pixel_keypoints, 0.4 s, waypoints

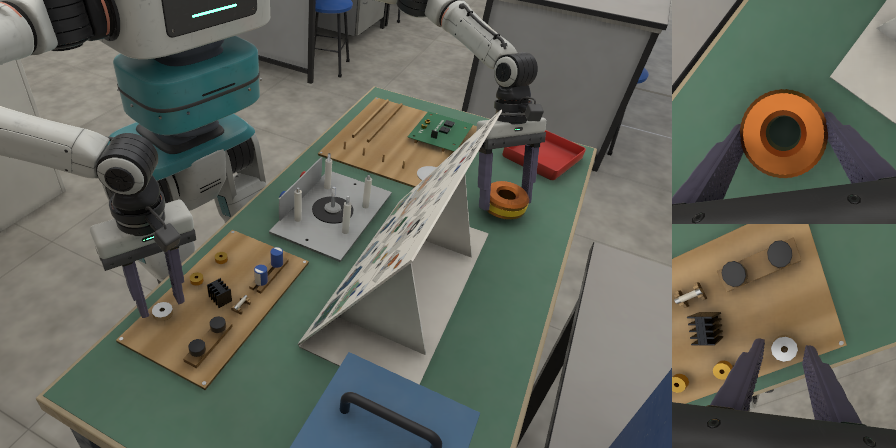R -275 120 838, -6 76 65, -84 31 -44, 45. L 350 -50 1101, 4 93 37, -95 15 -26, 88. Base. Camera 686, 5 -76 -65

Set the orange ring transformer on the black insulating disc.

R311528500344600500303623500 L658303453635402453676389458 B500500500
